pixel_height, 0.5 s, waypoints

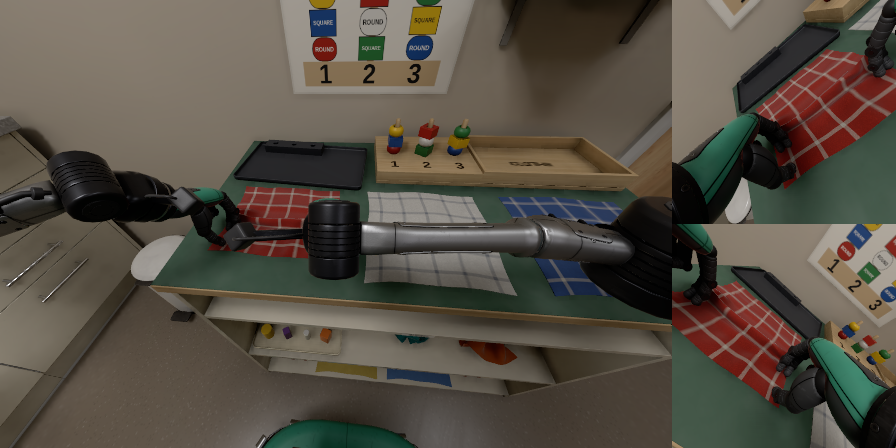R -33 338 274, -5 98 17, -3 -18 98, 23, tips 15 28 124, 24 66 125, 6 66 125, -9 40 65, -22 40 59. L -234 341 302, 5 100 -1, -22 1 -97, 23, tips 14 -28 124, 24 -66 125, 7 -66 125, -10 -40 66, -21 -39 59. Base. Head 6 31. Camera 356, -2 73 69, 100 3 0

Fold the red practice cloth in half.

R322245012500500500501t500499501i500500500m500500500r500500499l500500500 L224237010499500500501t500500501i500499500m500500500r500500500l500500500 B500500500
